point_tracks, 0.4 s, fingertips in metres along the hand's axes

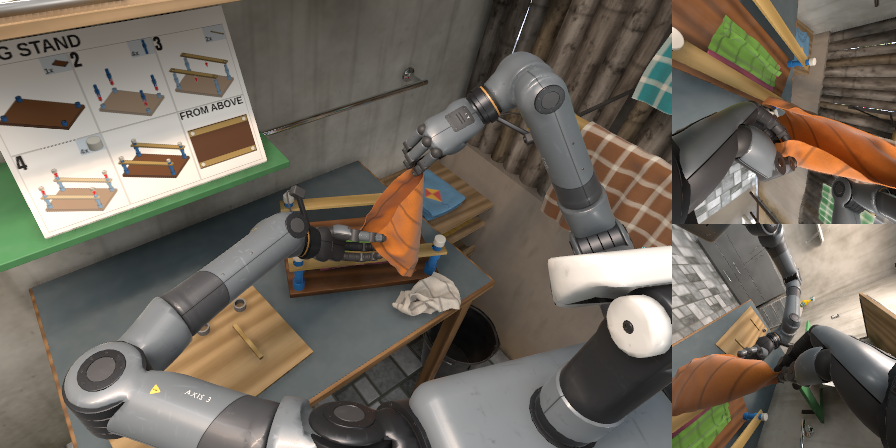R 153 -107 815, -40 42 82, -77 32 -55, 0, tips 14 47 123, 24 53 125, 6 54 127, -13 48 121. L 85 31 894, 100 2 -8, -7 -17 -98, 20, tips 17 -29 124, 25 -64 124, 6 -65 125, -14 -65 121. Base. Camera 1730, 7 -70 -71
0: (459.2, 126.0, 0.717)
1: (421.9, 163.6, 0.821)
2: (414.6, 166.4, 0.810)
3 thumb: (0.014, 0.047, 0.123)
4 index: (0.024, 0.053, 0.125)
5 middle: (0.006, 0.054, 0.127)
6 ring: (-0.013, 0.048, 0.121)
10: (318.0, 237.0, 0.903)
11: (377.3, 237.0, 0.874)
12: (376.9, 239.7, 0.913)
13 thumb: (0.017, -0.029, 0.124)
14 index: (0.025, -0.064, 0.124)
15 middle: (0.006, -0.065, 0.125)
16 ring: (-0.014, -0.065, 0.121)
base: (0.000, 0.000, 0.000)

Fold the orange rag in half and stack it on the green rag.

0: (459.3, 126.0, 0.717)
1: (422.0, 163.6, 0.820)
2: (414.7, 166.4, 0.809)
3 thumb: (0.021, 0.077, 0.108)
4 index: (0.023, 0.034, 0.116)
5 middle: (0.006, 0.040, 0.119)
6 ring: (-0.012, 0.049, 0.121)
10: (317.7, 228.5, 0.903)
11: (376.0, 237.5, 0.870)
12: (375.8, 240.0, 0.910)
13 thumb: (0.017, -0.028, 0.124)
14 index: (0.025, -0.065, 0.124)
